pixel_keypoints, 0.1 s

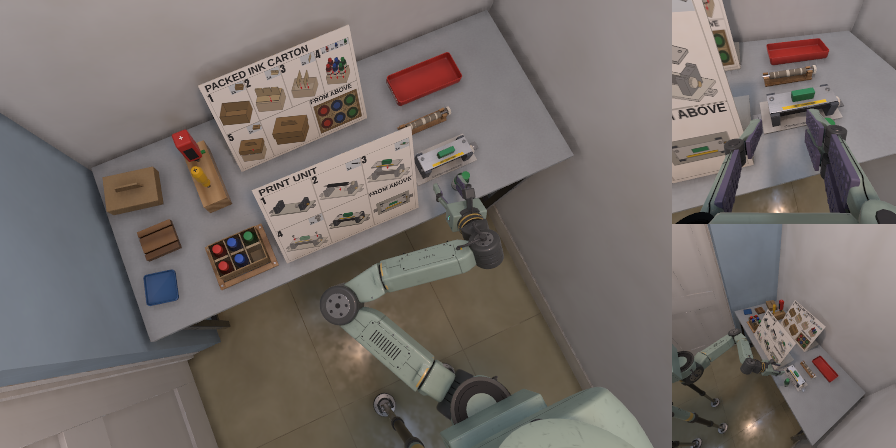R 302 -98 1206, -15 -63 76, 98 -18 5, 52. Base. Camera 1295, 0 -22 -97

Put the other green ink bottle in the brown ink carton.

R644479508614441507640435506
